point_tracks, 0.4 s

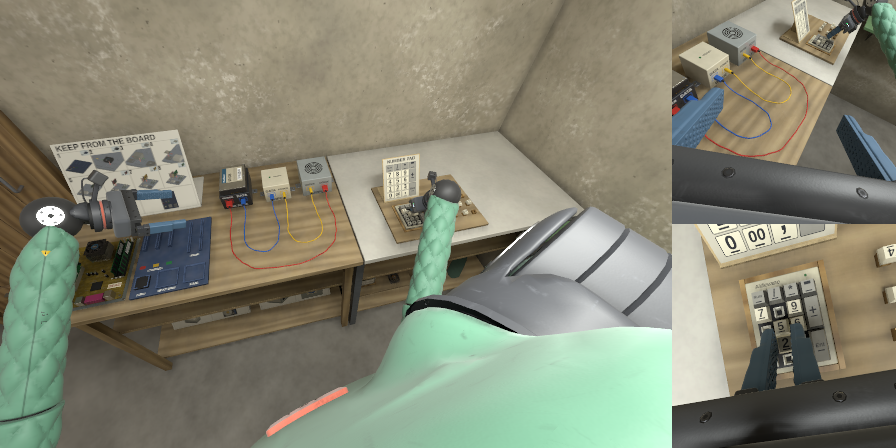R 297 -55 1028, -13 16 98, 97 -18 15, 14. L -400 -38 681, 74 -14 66, 58 64 -51, 110. Base. Camera 839, 0 -64 -77
0: (430.2, 200.4, 0.910)
1: (410.9, 208.9, 1.025)
2: (419.6, 207.3, 1.030)
10: (109.7, 213.2, 0.602)
11: (179.8, 224.4, 0.648)
12: (165.0, 192.1, 0.714)
base: (0.000, 0.000, 0.000)

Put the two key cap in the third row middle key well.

0: (428.9, 200.8, 0.911)
1: (410.3, 209.2, 1.026)
2: (417.8, 207.8, 1.031)
10: (110.2, 213.1, 0.602)
11: (180.2, 224.4, 0.648)
12: (165.4, 192.1, 0.714)
